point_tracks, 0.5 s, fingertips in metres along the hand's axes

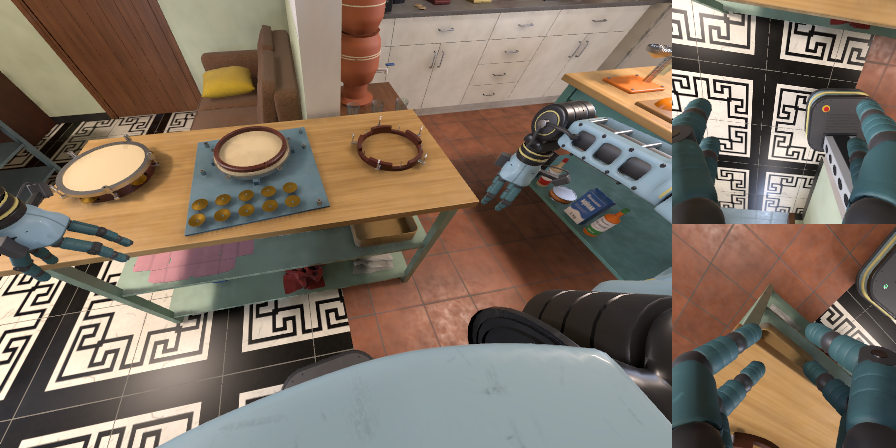R 437 -72 614, 0 58 82, -62 64 -46, 34, tips 19 -25 131, 19 25 131, -19 25 131, -19 -25 131. L -492 67 440, 0 58 81, 95 -25 18, 112, tips 19 66 131, 19 -66 131, -19 -66 131, -19 66 131. Base. Head -18 54. Camera 549, 0 -58 -82
0: (524.5, 161.6, 0.516)
1: (497.0, 191.0, 0.627)
2: (491.3, 202.6, 0.602)
3 thumb: (0.019, -0.025, 0.131)
4 index: (0.019, 0.025, 0.131)
5 middle: (-0.019, 0.025, 0.131)
6 ring: (-0.019, -0.025, 0.131)
10: (12.7, 221.3, 0.342)
11: (121.8, 248.3, 0.451)
12: (44.6, 266.6, 0.428)
13 thumb: (0.019, 0.066, 0.131)
14 index: (0.019, -0.066, 0.131)
15 middle: (-0.019, -0.066, 0.131)
16 ring: (-0.019, 0.066, 0.131)
base: (0.000, 0.000, 0.000)
head: (-0.307, 0.951)

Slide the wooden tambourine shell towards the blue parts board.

0: (525.8, 162.1, 0.515)
1: (497.9, 191.4, 0.625)
2: (492.2, 203.0, 0.601)
3 thumb: (0.019, -0.024, 0.131)
10: (11.6, 221.8, 0.340)
11: (121.7, 248.7, 0.449)
12: (44.0, 267.2, 0.426)
base: (0.025, 0.010, 0.027)
